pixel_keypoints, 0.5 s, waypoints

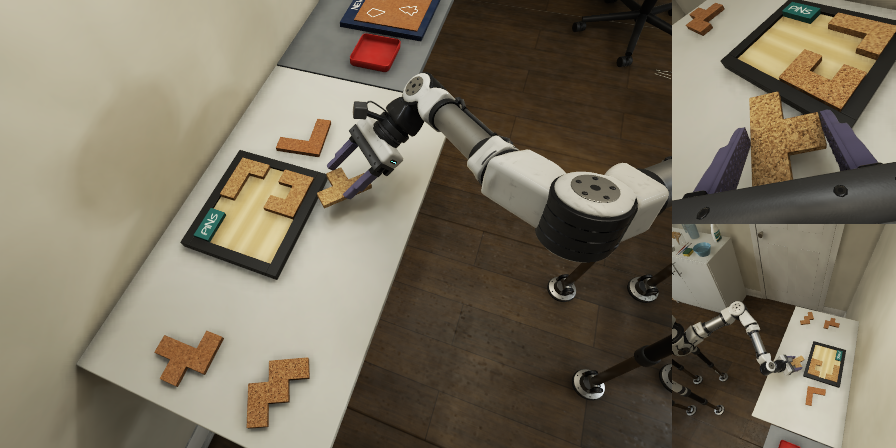R 12 -92 875, -67 62 41, -41 -77 49, 70. Base. Camera 1589, -9 -50 -86

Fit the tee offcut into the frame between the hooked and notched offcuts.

R491387502446441536455394531
